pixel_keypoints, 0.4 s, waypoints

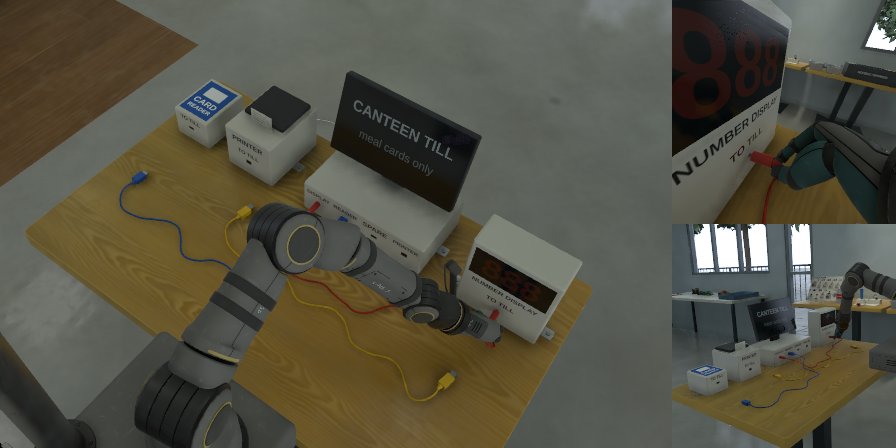R 291 195 1275, 30 14 95, 81 49 -32, 0, tips 12 35 103, 16 43 105, 5 37 59. Base. Camera 1913, 4 -60 -80

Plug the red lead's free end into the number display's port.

R647641505648635505657644505t504520491i502479488m500500496
